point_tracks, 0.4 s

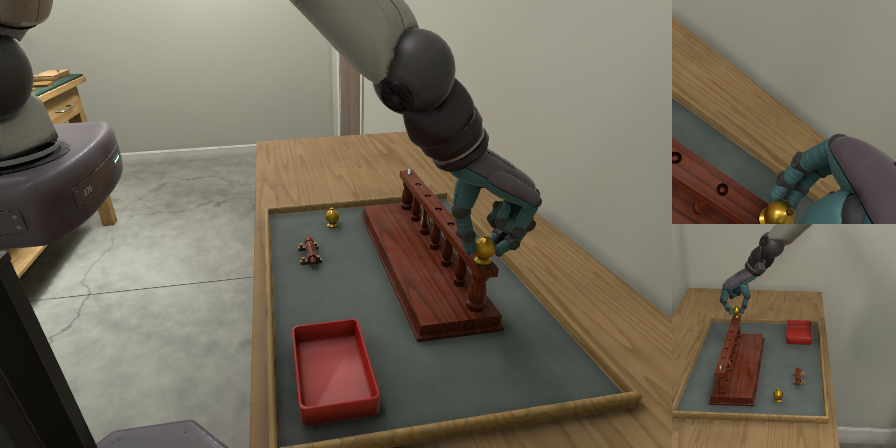R 183 24 524, 1 88 47, 99 -8 14, 17, tips 16 31 124, 23 63 125, 7 64 124, -10 43 56, -22 41 51. Base. Camera 1265, -2 -88 -48
0: (500.3, 149.3, 0.467)
1: (468.7, 244.0, 0.521)
2: (497.0, 241.3, 0.526)
3: (0.016, 0.031, 0.124)
4: (0.023, 0.063, 0.125)
5: (0.007, 0.064, 0.124)
6: (-0.010, 0.043, 0.056)
7: (-0.022, 0.041, 0.051)
base: (0.000, 0.000, 0.000)

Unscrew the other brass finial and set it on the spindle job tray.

0: (499.9, 149.5, 0.465)
1: (482.0, 247.4, 0.513)
2: (485.3, 238.9, 0.530)
3: (0.017, 0.060, 0.112)
4: (0.021, 0.050, 0.120)
5: (0.006, 0.051, 0.120)
7: (-0.021, 0.041, 0.052)
